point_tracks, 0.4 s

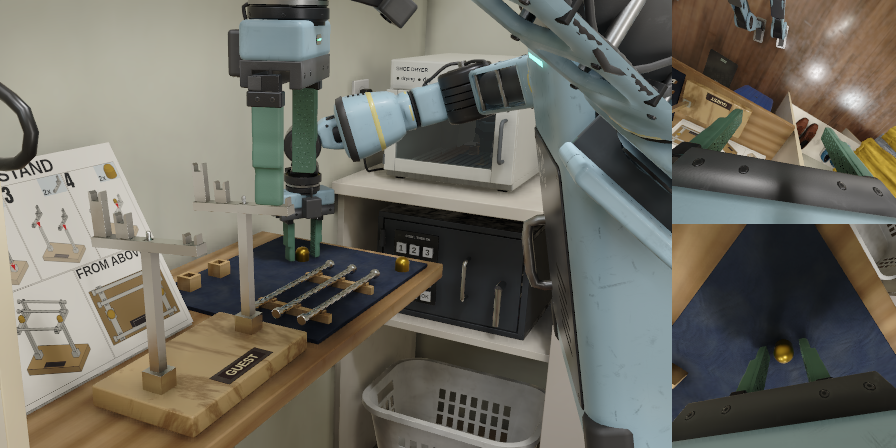R -63 53 1401, -1 96 28, 86 -13 49, 42. L -39 -42 609, -2 96 28, -17 27 -95, 110. Base. Camera 462, 2 -96 -28
0: (301.8, 189.2, 1.367)
1: (286.9, 253.5, 1.386)
2: (316.0, 248.5, 1.416)
10: (287.4, 19.9, 0.576)
11: (266.8, 189.3, 0.548)
12: (304.2, 156.7, 0.671)
base: (0.000, 0.000, 0.000)

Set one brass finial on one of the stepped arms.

0: (301.4, 189.3, 1.367)
1: (296.6, 251.9, 1.396)
2: (305.9, 250.3, 1.405)
10: (287.1, 20.3, 0.576)
11: (266.5, 189.7, 0.548)
12: (304.0, 157.1, 0.671)
